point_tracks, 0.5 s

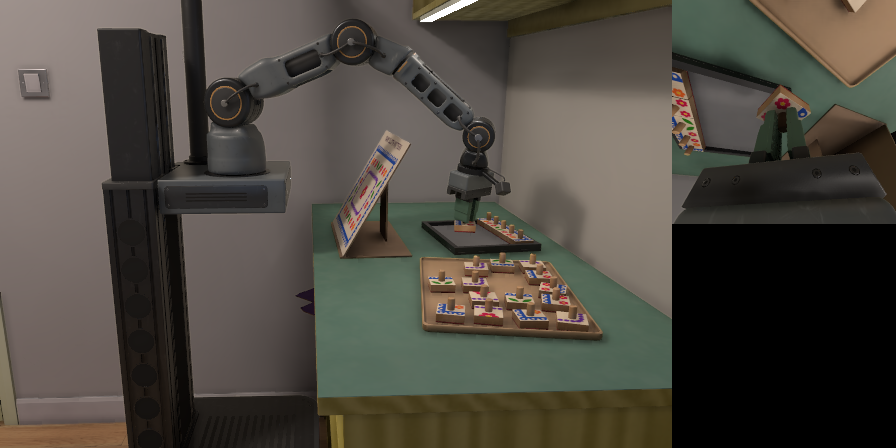R 298 -21 1343, -9 94 34, -77 15 -62, 11. Base. Camera 406, 0 -97 -24
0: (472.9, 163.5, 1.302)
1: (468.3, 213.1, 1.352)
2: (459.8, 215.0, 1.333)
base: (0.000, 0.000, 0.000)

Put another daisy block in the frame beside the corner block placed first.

0: (473.7, 156.5, 1.414)
1: (472.7, 202.9, 1.459)
2: (464.8, 203.1, 1.458)
base: (0.000, 0.000, 0.001)
